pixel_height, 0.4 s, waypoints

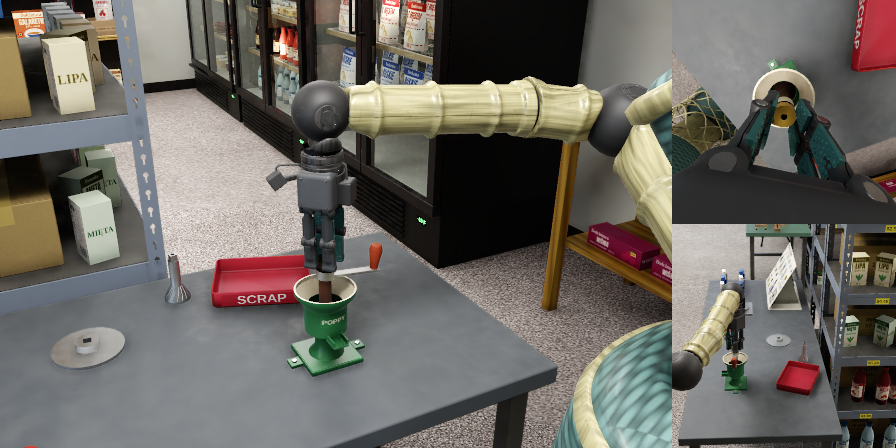R -24 472 945, 0 100 0, 32 0 95, 25. Camera 664, 0 41 91, 100 1 0

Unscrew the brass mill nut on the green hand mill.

R323252194500511499516
